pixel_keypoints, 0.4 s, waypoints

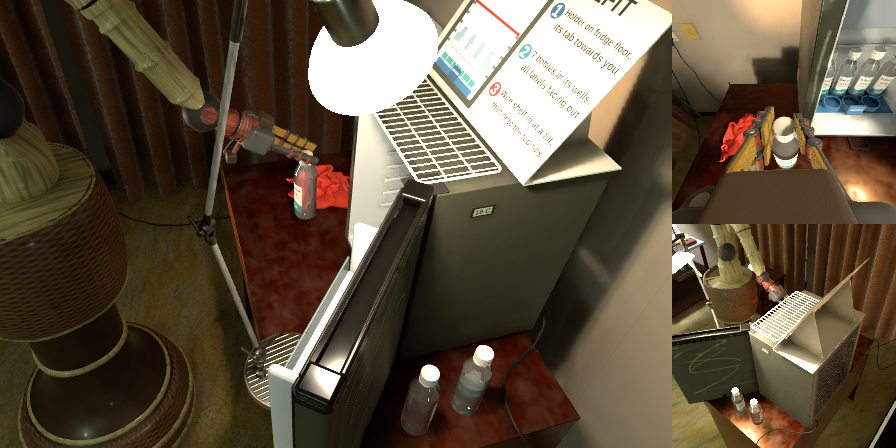R -68 -167 1267, 75 23 62, 34 67 -66, 31. Base. Camera 1780, 5 -72 -69

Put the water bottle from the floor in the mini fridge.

R475412425515431422520448426 B500500500
